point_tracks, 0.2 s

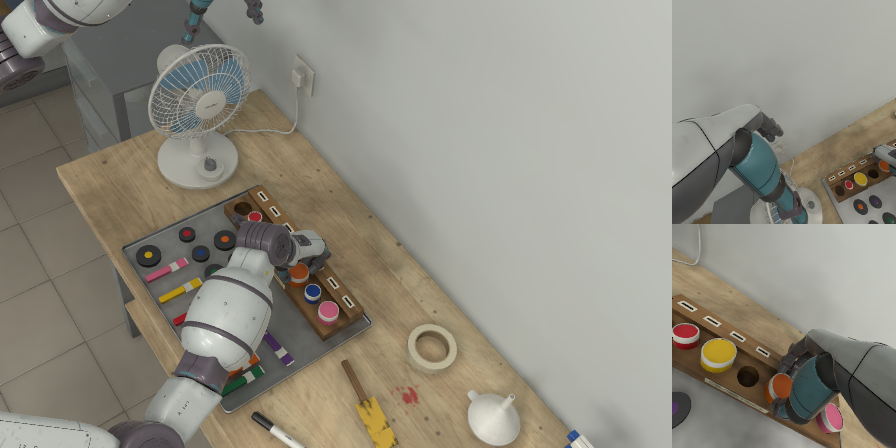R -86 106 1548, -12 59 80, 81 -41 43, 41, tips 21 28 153, 34 89 154, 9 89 154. L -208 -367 1246, -12 60 79, -80 42 -44, 119, tips 21 14 152, 30 -130 154, 6 -130 154. Base. Camera 1371, 12 -60 -79
0: (301.7, 239.1, 1.452)
1: (286.3, 275.2, 1.535)
2: (308.4, 263.4, 1.561)
3: (0.021, 0.028, 0.153)
4: (0.034, 0.089, 0.154)
5: (0.009, 0.089, 0.154)
10: (221.2, -35.5, 1.151)
11: (188.4, 34.6, 1.215)
12: (254.0, 12.9, 1.276)
13: (0.021, 0.014, 0.152)
14: (0.030, -0.130, 0.154)
15: (0.006, -0.130, 0.154)
base: (0.000, 0.000, 0.000)

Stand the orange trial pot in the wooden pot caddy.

0: (301.2, 239.7, 1.454)
1: (288.7, 274.2, 1.540)
2: (305.4, 265.3, 1.560)
3: (0.022, 0.040, 0.151)
4: (0.033, 0.083, 0.153)
5: (0.009, 0.084, 0.152)
10: (221.1, -35.8, 1.151)
11: (188.2, 34.4, 1.215)
12: (254.0, 12.7, 1.276)
